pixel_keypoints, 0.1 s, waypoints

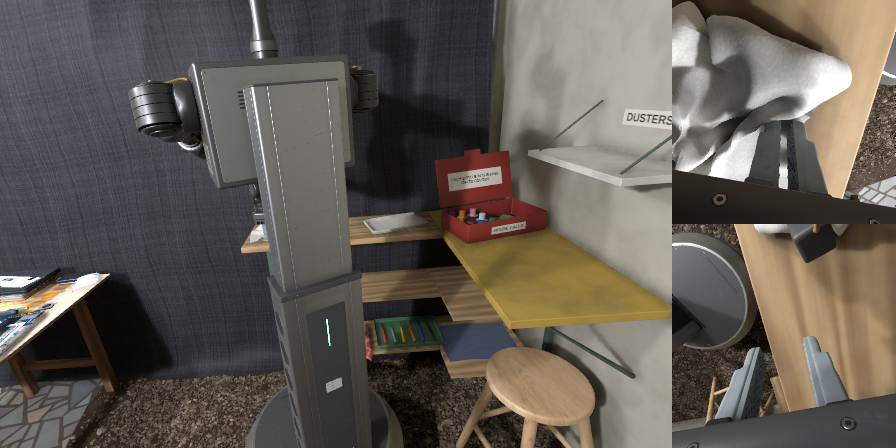R -131 -88 1351, 8 93 36, 0 -36 93, 34. L -282 51 1436, 8 93 35, -14 36 -92, 8. Base. Camera 548, -8 -93 -36

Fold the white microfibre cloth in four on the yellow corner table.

R462420500 L427475499429519495433513503 B500500500
